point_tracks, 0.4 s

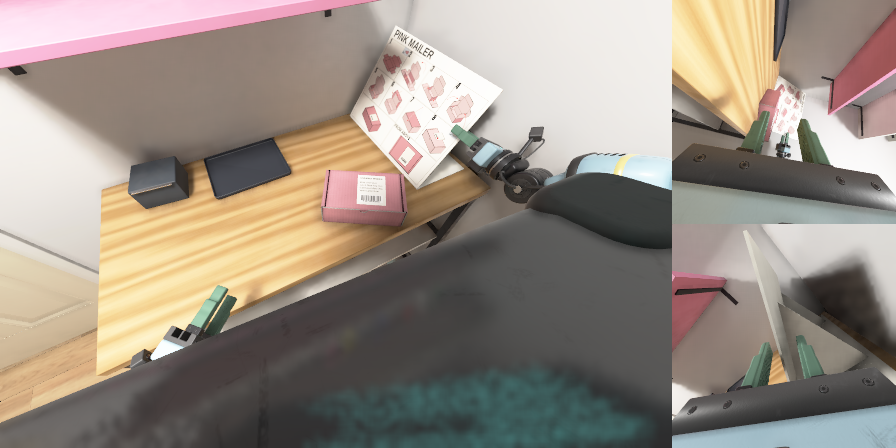R 325 -240 615, -46 -75 48, 77 -6 63, 35. L -211 140 448, 30 -76 58, 1 -60 -80, 40. Base. Camera 1354, 0 -54 -84
0: (496.0, 159.6, 0.558)
1: (455.2, 129.0, 0.598)
2: (464.4, 132.8, 0.633)
10: (180.9, 367.2, 0.379)
11: (217.7, 291.0, 0.424)
12: (229.1, 302.3, 0.472)
base: (0.000, 0.000, 0.000)

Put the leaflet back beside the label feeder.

0: (487.1, 152.0, 0.571)
1: (447.7, 122.6, 0.611)
2: (457.1, 126.7, 0.645)
10: (180.9, 367.3, 0.379)
11: (217.7, 291.1, 0.424)
12: (229.2, 302.3, 0.472)
